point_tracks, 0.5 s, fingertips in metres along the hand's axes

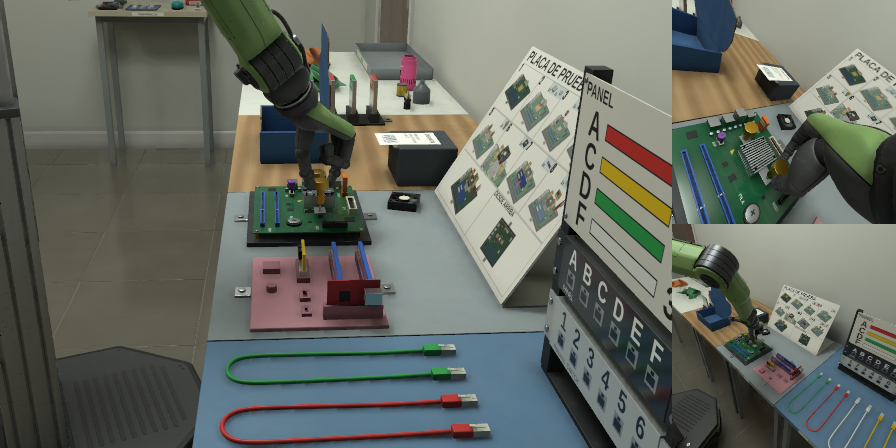R -22 -69 1161, -5 92 40, 82 -19 54, 11, tips 15 28 124, 15 64 125, 6 44 66, -10 41 58. Base. Camera 1273, 2 -92 -39
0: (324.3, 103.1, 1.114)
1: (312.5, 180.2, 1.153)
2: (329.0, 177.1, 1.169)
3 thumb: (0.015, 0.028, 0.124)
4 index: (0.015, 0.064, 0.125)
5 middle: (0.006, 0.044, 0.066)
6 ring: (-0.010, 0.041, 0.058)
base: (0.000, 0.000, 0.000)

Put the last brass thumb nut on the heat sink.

0: (324.1, 108.3, 1.116)
1: (315.4, 184.5, 1.158)
2: (326.0, 182.4, 1.169)
3 thumb: (0.015, 0.033, 0.123)
4 index: (0.016, 0.059, 0.124)
5 middle: (0.006, 0.044, 0.067)
